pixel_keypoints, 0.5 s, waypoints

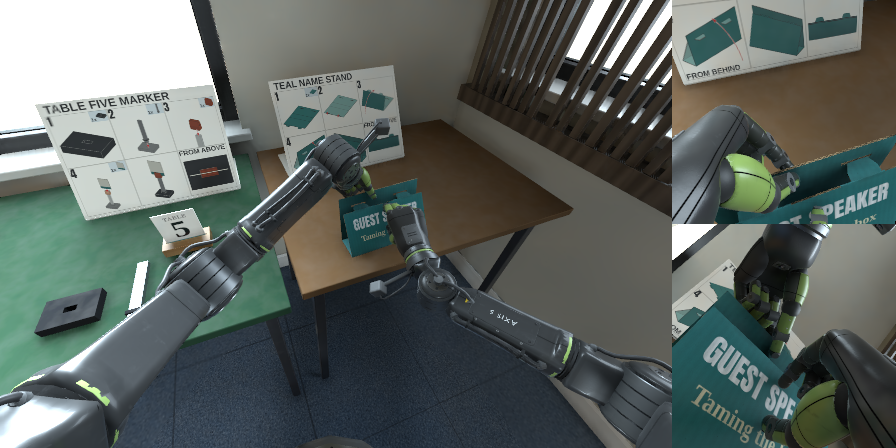R 126 -13 676, -10 -20 98, -23 -95 -22, 17, tips 15 24 125, 15 69 126, 7 44 74, -10 40 66, -22 39 59. L 86 -72 682, 58 53 62, 37 51 -78, 0, tips 16 -43 123, 17 -53 125, 7 -45 62, -10 -43 56, -22 -42 50. Base. Camera 535, 0 -71 -70

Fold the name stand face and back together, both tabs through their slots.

R566505501552502501549480502t500500500i500501500m500500500l500500500 L511414478t505474487i504522490m500500500r500500500l501500500 B500500500
